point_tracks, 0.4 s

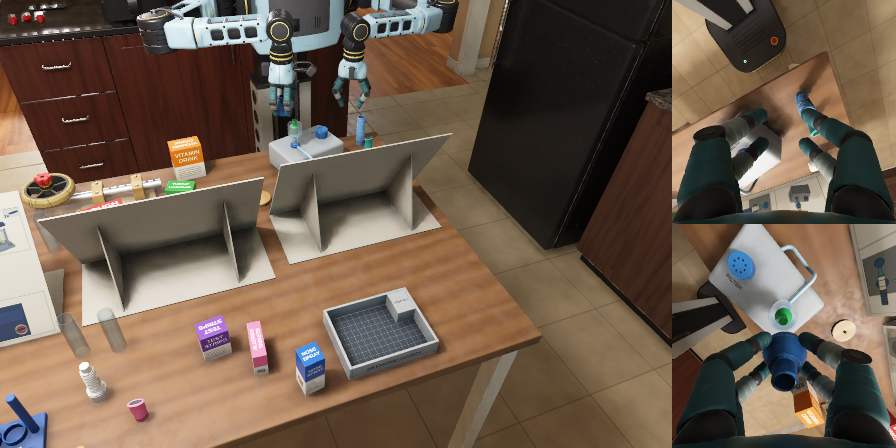R -144 -322 1362, -3 75 66, -10 66 -75, 26, tips 19 -20 131, 19 23 130, -19 24 131, -19 -21 131. L 46 -377 1511, -3 75 66, 99 11 -7, 34, tips 19 25 131, 19 -25 131, -19 -25 131, -19 25 130. Base. Camera 1731, 3 -75 -66
0: (280.9, 64.5, 1.283)
1: (284.1, 102.3, 1.380)
2: (281.2, 110.4, 1.345)
3: (0.019, -0.020, 0.131)
4: (0.019, 0.023, 0.130)
5: (-0.019, 0.024, 0.131)
6: (-0.019, -0.021, 0.131)
10: (352.3, 62.0, 1.432)
11: (358.8, 100.7, 1.510)
12: (341.2, 99.0, 1.513)
13: (0.019, 0.025, 0.131)
14: (0.019, -0.025, 0.131)
15: (-0.019, -0.025, 0.131)
16: (-0.019, 0.025, 0.130)
base: (0.000, 0.000, 0.000)

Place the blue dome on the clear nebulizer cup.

0: (280.7, 65.9, 1.286)
1: (283.3, 104.8, 1.377)
2: (281.7, 110.2, 1.354)
3: (0.018, -0.006, 0.126)
4: (0.022, 0.001, 0.122)
5: (-0.016, 0.000, 0.122)
6: (-0.016, 0.002, 0.121)
10: (352.2, 62.0, 1.432)
11: (358.8, 100.7, 1.510)
12: (341.1, 99.0, 1.513)
13: (0.018, 0.026, 0.131)
14: (0.019, -0.025, 0.130)
